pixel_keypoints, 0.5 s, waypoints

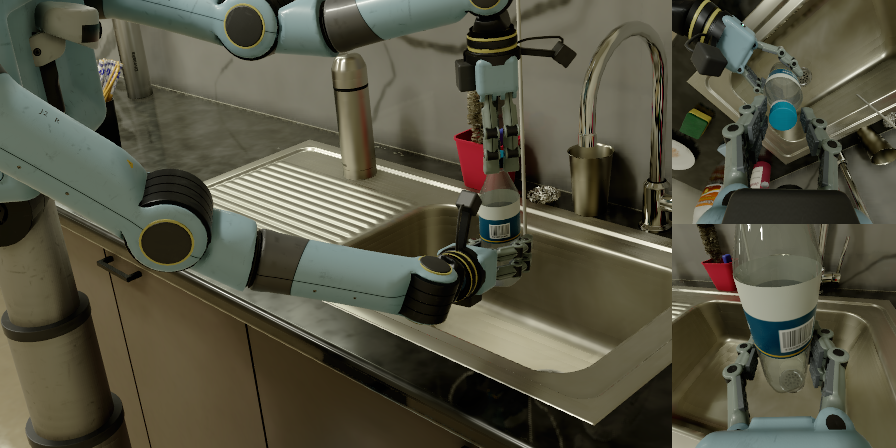R 238 33 1318, 56 -21 80, 83 15 -54, 49. L 216 -87 1253, 11 91 41, -4 -41 91, 40. Camera 698, -11 -91 -41

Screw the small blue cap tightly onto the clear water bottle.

R628564501646527499688539501 L654272500638399490680405510
